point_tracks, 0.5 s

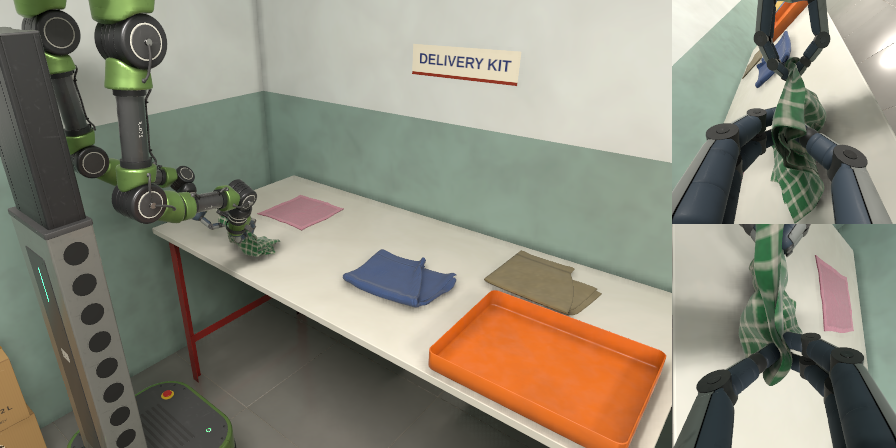R -303 25 1772, 8 23 97, 45 -87 17, 0, tips 0 -11 145, 12 6 145, -12 4 146. L -390 -12 1834, 90 40 -16, -42 90 -11, 0, tips 0 10 146, 12 -8 147, -12 -7 147. Base. Camera 1704, -2 -90 -43
0: (237.5, 222.2, 1.656)
1: (245.1, 232.8, 1.770)
2: (248.0, 227.7, 1.774)
3: (0.000, -0.011, 0.145)
4: (0.012, 0.006, 0.145)
5: (-0.012, 0.004, 0.146)
10: (196.2, 206.4, 1.854)
11: (224.0, 222.2, 1.833)
12: (226.5, 217.0, 1.835)
13: (0.000, 0.010, 0.146)
14: (0.012, -0.008, 0.147)
15: (-0.012, -0.007, 0.147)
base: (0.000, 0.000, 0.000)

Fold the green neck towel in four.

0: (248.3, 206.6, 1.670)
1: (254.9, 218.3, 1.785)
2: (257.7, 213.2, 1.788)
3: (0.000, 0.015, 0.130)
4: (0.012, -0.011, 0.136)
5: (-0.012, -0.016, 0.136)
10: (207.0, 192.8, 1.874)
11: (234.2, 208.9, 1.852)
12: (236.8, 203.9, 1.855)
13: (0.000, -0.020, 0.128)
14: (0.012, 0.016, 0.134)
15: (-0.012, 0.017, 0.135)
